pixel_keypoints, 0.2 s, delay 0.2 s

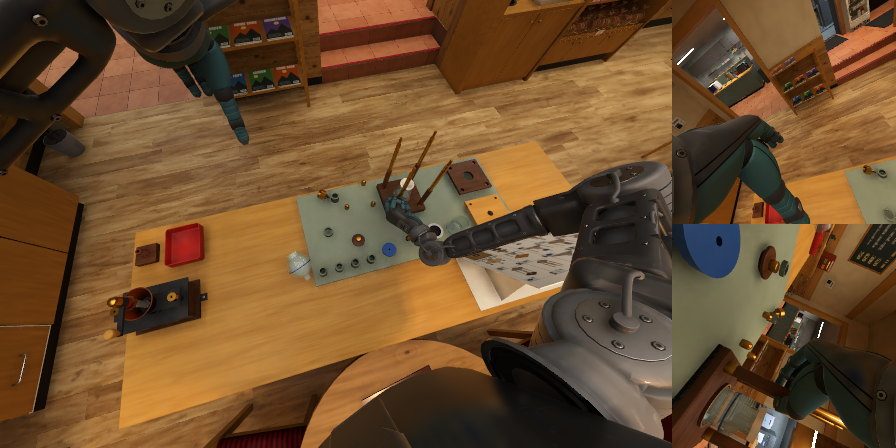R 214 -82 763, 19 -79 58, -98 -18 8, 12, tips 15 34 124, 23 62 125, 6 61 125, -10 40 64. L -158 -167 324, 0 39 92, 52 79 -33, 96, tips 15 12 123, 21 -106 124, 4 -106 125, -13 -107 122. Head -31 67. Camera 797, 0 -39 -92

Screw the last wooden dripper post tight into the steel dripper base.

R553502503564464500559461500t503527488i498485495m499486493r500500495 L334164500
